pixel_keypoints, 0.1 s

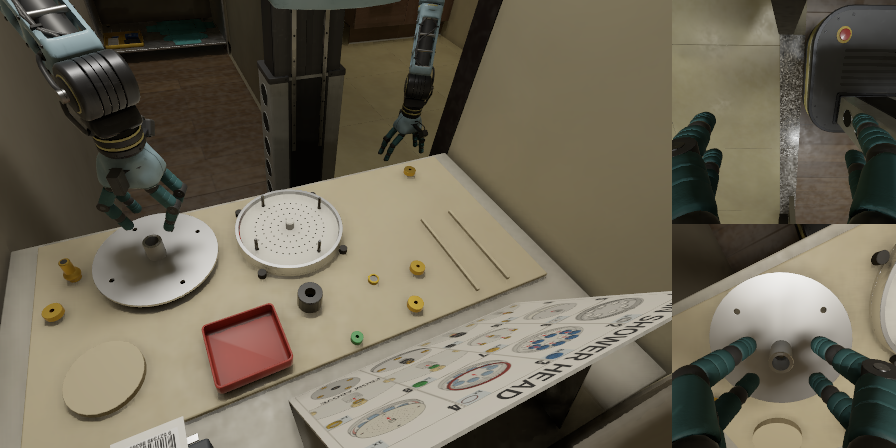R -296 -14 607, -7 68 73, 100 4 7, 45, tips 19 -31 131, 19 31 131, -19 31 131, -19 -31 131. L 214 -241 1237, -8 68 73, -91 25 -33, 112, tips 19 66 131, 19 -66 131, -19 -66 131, -19 66 131. Base. Camera 1358, 8 -68 -73

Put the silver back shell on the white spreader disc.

R290395500292484499336487500t500500500i500500500m500500500r500500500 L572341500 B500500500
